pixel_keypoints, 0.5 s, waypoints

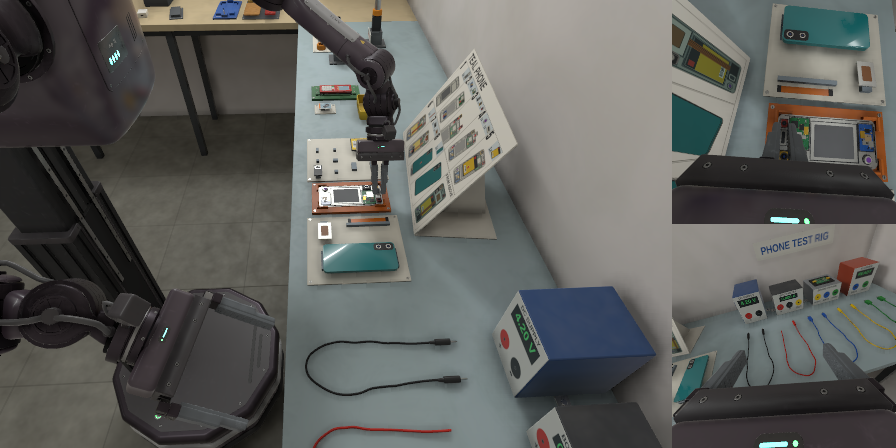R -102 173 468, 88 39 27, -15 77 -62, 110. L 108 -87 974, 1 96 29, -100 3 -4, 9. Base. Camera 681, 0 -69 -73

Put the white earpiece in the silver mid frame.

R314667500 L543376503538448502547447502 B500500500
